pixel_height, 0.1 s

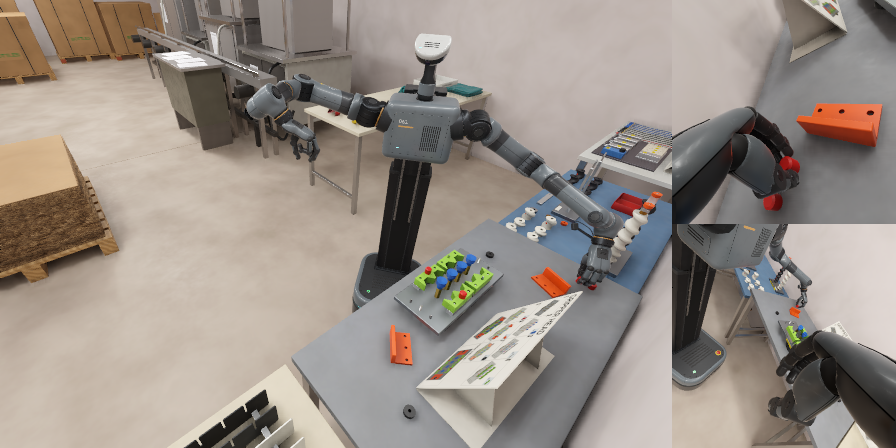R -99 487 1025, 0 100 -1, 99 0 -17, 30, tips 17 24 124, 26 70 125, 6 70 124, -13 41 66. L 933 849 802, -1 100 0, 35 0 94, 17, tips 17 -27 124, 25 -62 125, 6 -60 125, -13 -40 66. Base. Camera 898, 1 61 79, 100 -2 0

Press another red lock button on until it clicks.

R304155411t500500500i501500500m500500500r500500500 L582275061500500500483t501482495i499509498m500503497r500500497 B500500500
